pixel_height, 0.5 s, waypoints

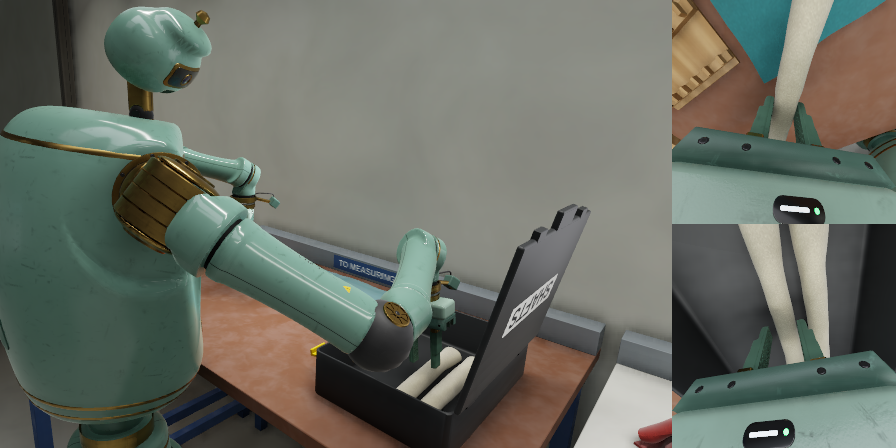R 192 455 797, 10 99 -9, 76 -14 -64, 36. L -239 383 1211, 0 100 0, 8 0 -100, 28. Base. Camera 509, 1 24 97, 100 -4 0

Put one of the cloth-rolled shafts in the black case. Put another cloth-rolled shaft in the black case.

R420326121506525505500 L242248128500500500490
